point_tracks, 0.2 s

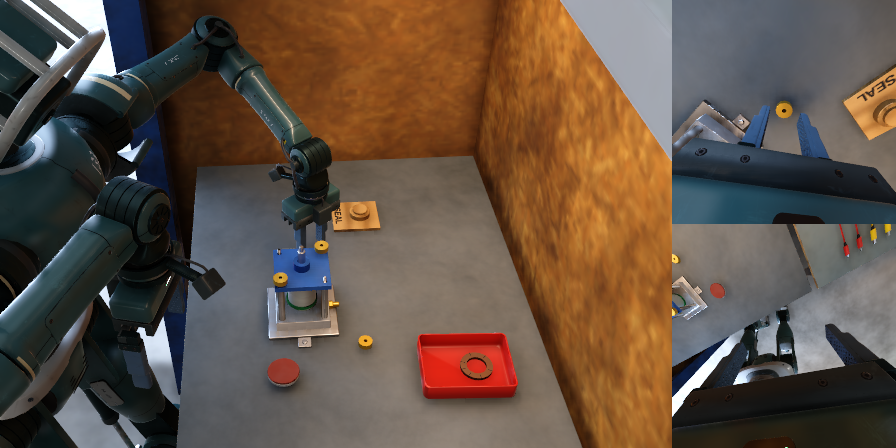R -216 142 957, -2 75 66, -17 65 -74, 110. L -50 34 1569, -2 75 66, 76 -42 50, 39. Base. Camera 1105, 2 -75 -66
0: (144.7, 268.9, 0.878)
1: (176.2, 300.5, 1.005)
2: (139.9, 380.7, 0.908)
10: (310.0, 193.7, 1.490)
11: (321.4, 233.9, 1.584)
12: (298.6, 246.4, 1.554)
base: (0.000, 0.000, 0.000)

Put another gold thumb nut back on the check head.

0: (144.7, 268.9, 0.878)
1: (176.1, 300.6, 1.005)
2: (139.8, 380.7, 0.908)
10: (310.1, 197.4, 1.496)
11: (321.4, 237.2, 1.590)
12: (298.6, 249.7, 1.560)
